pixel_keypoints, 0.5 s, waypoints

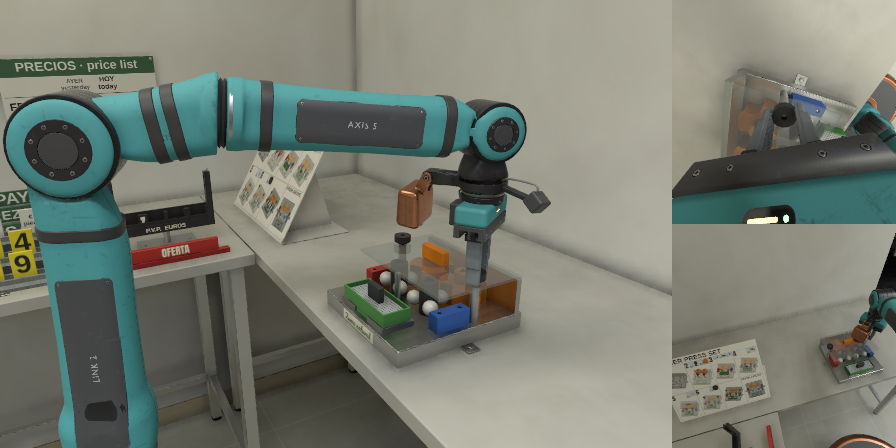R 222 77 789, 2 95 32, -54 28 -79, 29. Camera 446, -3 -95 -32

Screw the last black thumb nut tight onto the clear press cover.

R644461500654571470625569531
